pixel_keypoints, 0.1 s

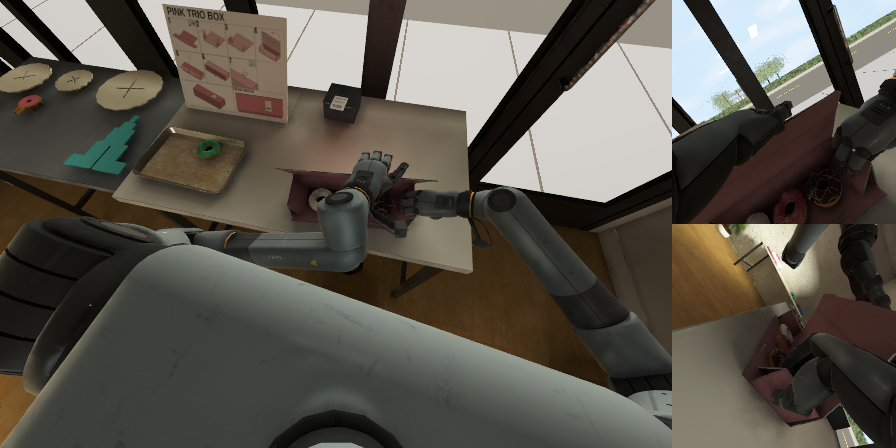R 214 -38 651, -25 2 97, -95 -18 -24, 16, tips 16 29 124, 25 62 125, 6 60 124, -13 56 121. L 100 -85 538, 26 12 96, -22 97 -6, 0, tips 67 -95 79, 27 -81 105, 6 -85 111, -16 -79 106. Base. Head 19 64. Camera 612, 0 -44 -90

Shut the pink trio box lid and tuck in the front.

R601473503579482504566477501t500497500i500503499m500504500r500505500 L535420502540452501542440501t500500500i500501500m500500500r500500500 B500500500
